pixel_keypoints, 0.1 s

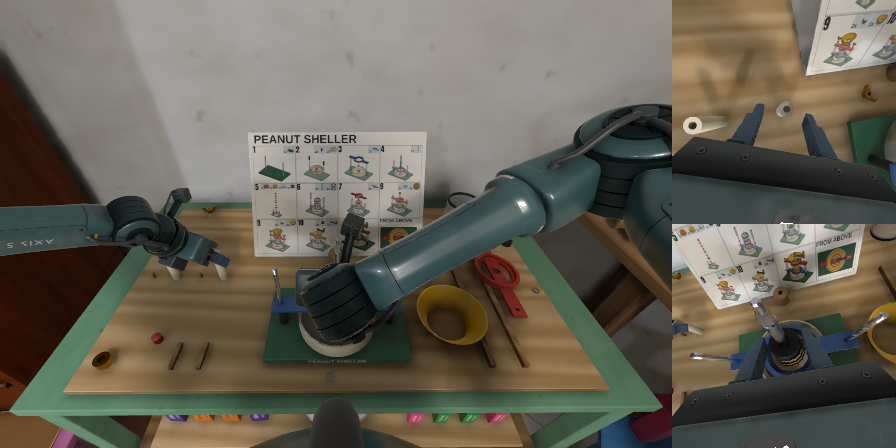R 2 94 497, 0 8 100, 100 0 0, 48. L -269 73 627, 18 37 91, 93 23 -28, 54. Base. Head 0 40. Camera 549, 0 -77 -64

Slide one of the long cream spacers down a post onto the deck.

R501595500480580500520580500 L343528528393558526368545522 B500500500 E500500
